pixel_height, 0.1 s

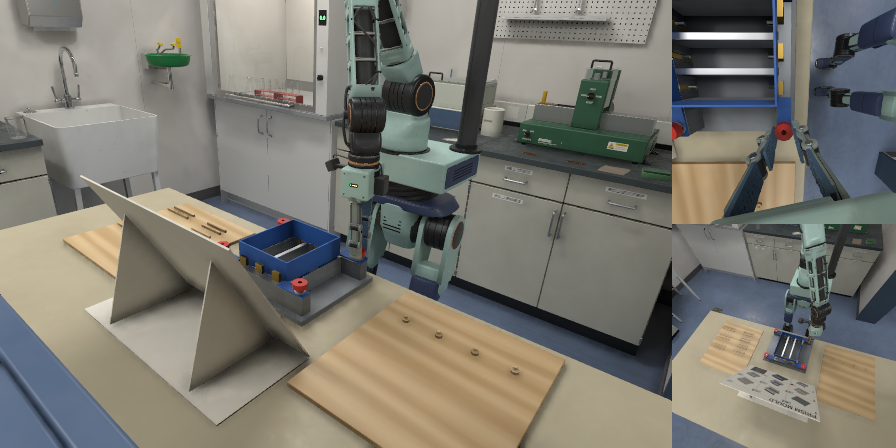R 66 432 875, 1 100 0, 42 0 91, 27. Base. Camera 521, 1 40 92, 100 -3 0

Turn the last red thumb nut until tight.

R358245089501551501491 B500500500
